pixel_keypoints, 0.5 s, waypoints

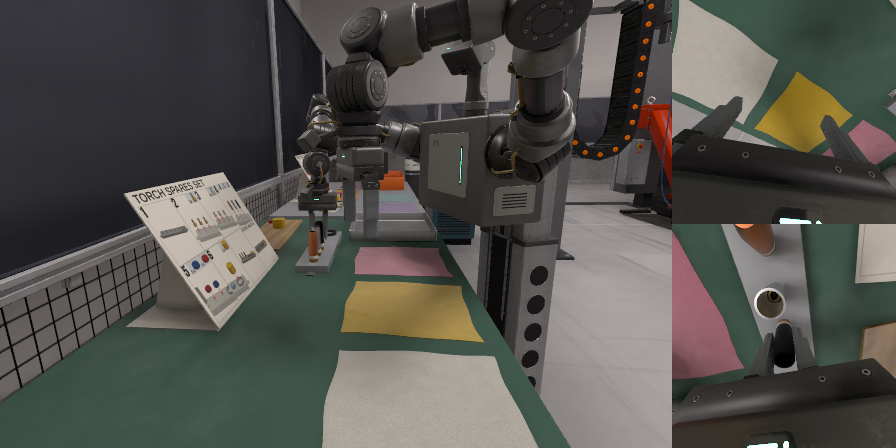R -51 27 1100, 3 98 22, -99 1 11, 25. L 38 -4 599, 3 97 23, -22 -22 95, 110. Base. Camera 349, -3 -97 -23

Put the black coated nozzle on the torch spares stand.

R481454500486513502479513499 L521384500 B500500500
